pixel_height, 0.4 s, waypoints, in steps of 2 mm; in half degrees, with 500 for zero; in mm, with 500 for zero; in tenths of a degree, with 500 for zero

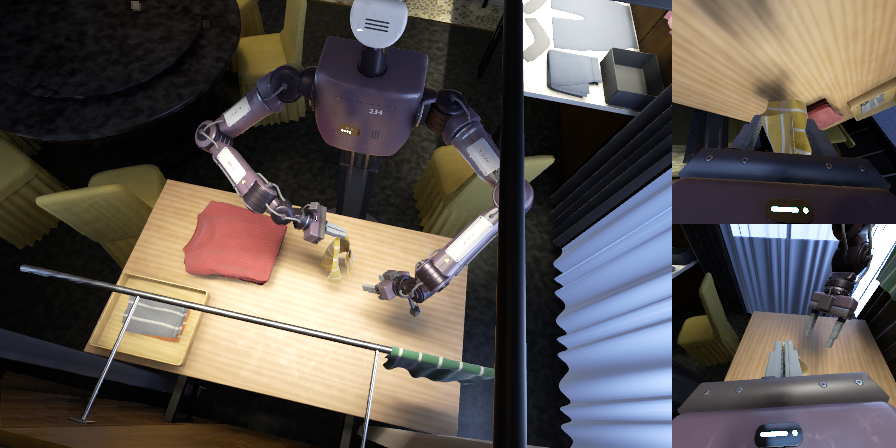R 66 1099 523, 87 48 -10, -6 -9 -99, 3. L 177 1228 407, -52 78 33, -78 -28 -56, 63. Base. Camera 2265, 4 89 45, 100 -4 0

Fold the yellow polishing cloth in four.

R342232583500497500502 L370284520500514496500
